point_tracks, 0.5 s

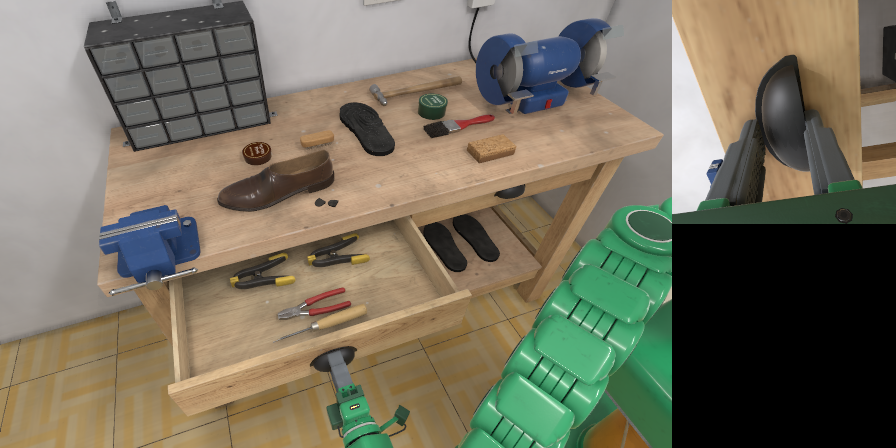R 0 283 818, -32 -68 66, 3 69 72, 33. Camera 1557, -3 -69 -72
0: (356.1, 422.0, 0.739)
1: (334.4, 356.6, 0.799)
2: (335.2, 368.2, 0.838)

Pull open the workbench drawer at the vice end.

0: (356.1, 422.3, 0.739)
1: (334.4, 355.0, 0.793)
2: (335.4, 370.1, 0.843)
